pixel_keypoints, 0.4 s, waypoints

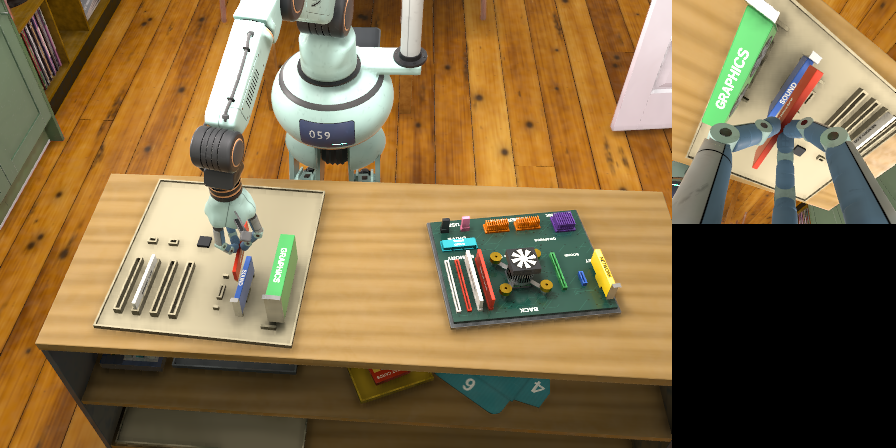R -195 41 1350, 3 67 74, -100 -4 8, 0, tips 0 -12 145, 5 4 144, -4 4 145. Base. Camera 1176, -4 -67 -74

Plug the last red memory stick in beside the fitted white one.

R448470501473533500435531502t500539467i460476448m540475445 B500500500
